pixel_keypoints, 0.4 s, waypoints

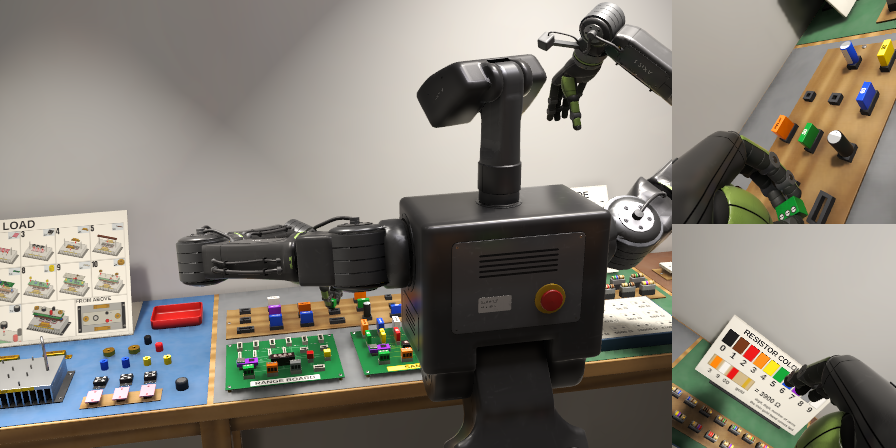R 476 -217 1501, 4 95 31, -13 -30 94, 96, tips 15 -12 123, 21 106 124, 4 106 125, -13 107 122, -28 104 102. L -11 177 1684, 5 94 35, -43 34 -84, 10, tips 15 -34 124, 24 -59 125, 6 -59 125, -10 -41 57, -21 -41 51. Base. Camera 753, -5 -95 -31

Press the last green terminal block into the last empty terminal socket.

R729256500t500500500 L487552470488626474496623465t503479492i498511496m500509496r500499499l500500500 B500500500
